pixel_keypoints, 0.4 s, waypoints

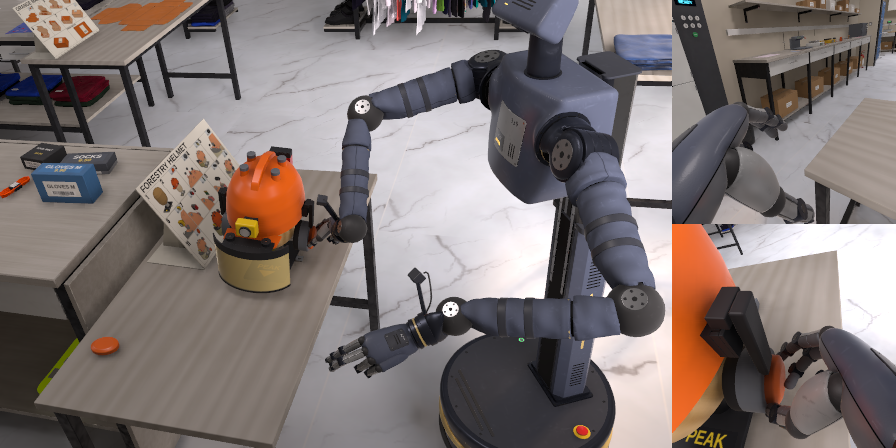R -61 41 1819, -67 47 58, 36 -48 80, 34, tips 14 22 124, 27 85 126, 5 57 119, -10 42 56, -22 41 51. L 32 265 1291, -56 50 66, 74 -7 67, 88, tips 15 4 125, 24 -98 126, 7 -99 125, -10 -40 66, -21 -39 59. Base. Camera 1163, -9 -81 -58

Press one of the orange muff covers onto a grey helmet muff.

R510481492482522497486512490t506541483i494464492m500496499r501499500l500500500 L552663500535688502494706498t500501500i500500500m500500500r500500500l500500499 B500500501
